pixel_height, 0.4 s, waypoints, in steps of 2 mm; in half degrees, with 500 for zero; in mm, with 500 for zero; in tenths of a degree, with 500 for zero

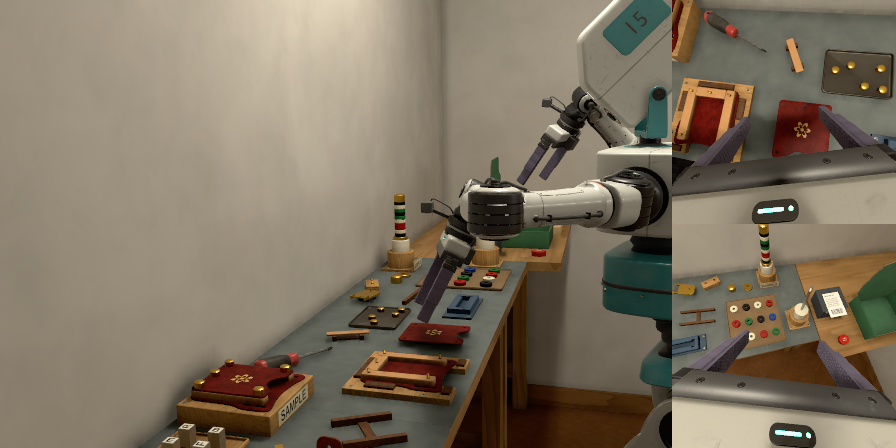R 553 207 1988, -43 82 38, 66 0 75, 128. L 168 416 1437, -45 89 1, 7 2 100, 128. Base. Camera 1338, -1 16 99, 100 4 0

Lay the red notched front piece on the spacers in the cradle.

R533176566 L430304458502527496501
